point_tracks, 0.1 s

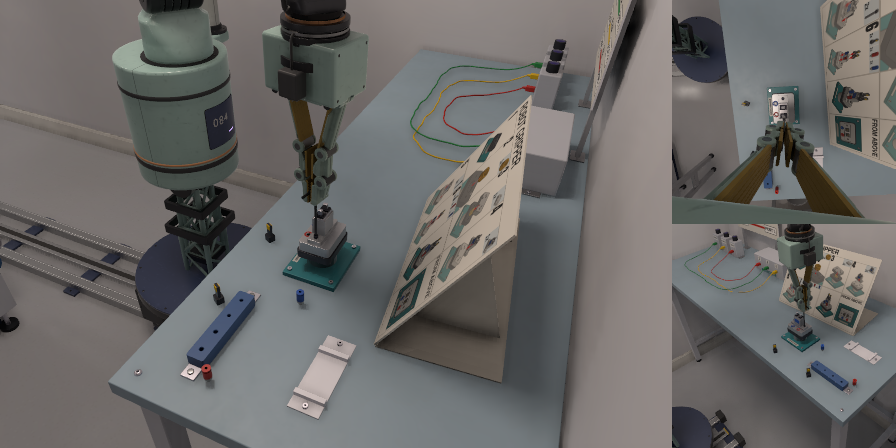R -32 -57 804, -2 79 61, 82 36 -44, 3. Camera 629, 2 -79 -61
0: (314.5, 116.9, 0.731)
1: (308.8, 184.5, 0.809)
2: (320.3, 189.4, 0.799)

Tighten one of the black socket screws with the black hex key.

0: (314.3, 116.9, 0.731)
1: (308.4, 186.0, 0.806)
2: (320.6, 187.9, 0.802)
